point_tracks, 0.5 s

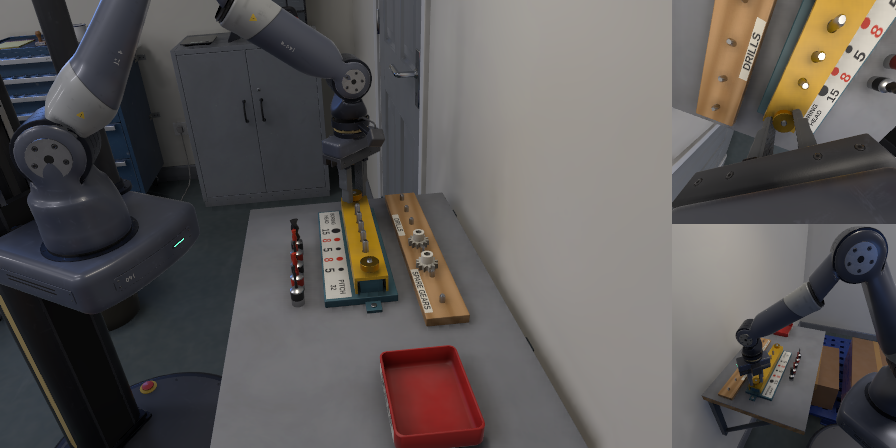R 36 -61 975, 7 87 50, -69 40 -60, 28. Base. Camera 502, -7 -86 -50
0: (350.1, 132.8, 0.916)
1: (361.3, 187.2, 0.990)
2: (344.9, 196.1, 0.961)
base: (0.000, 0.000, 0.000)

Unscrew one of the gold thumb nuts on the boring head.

0: (349.9, 132.7, 0.916)
1: (357.1, 184.6, 1.001)
2: (348.3, 198.8, 0.950)
